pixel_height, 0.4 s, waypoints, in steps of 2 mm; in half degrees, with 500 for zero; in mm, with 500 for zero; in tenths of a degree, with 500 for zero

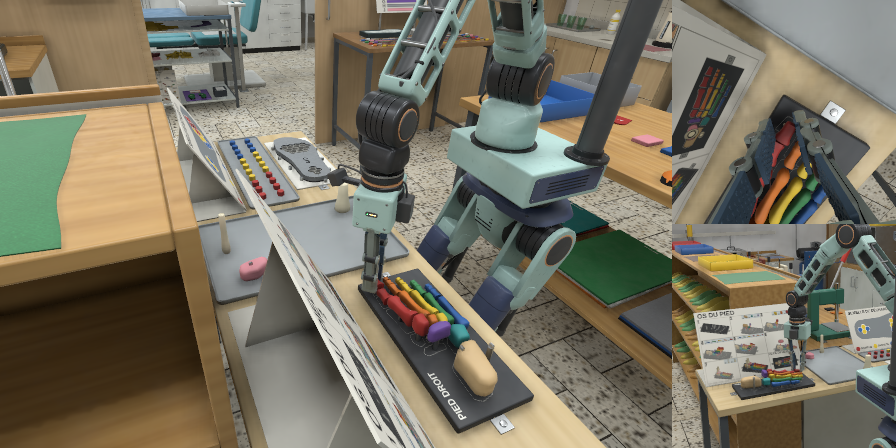R 77 479 567, 0 100 0, 35 0 94, 23. Base. Camera 1389, 1 55 83, 100 -3 0

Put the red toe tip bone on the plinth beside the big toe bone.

R371276453500500500494 B500500500
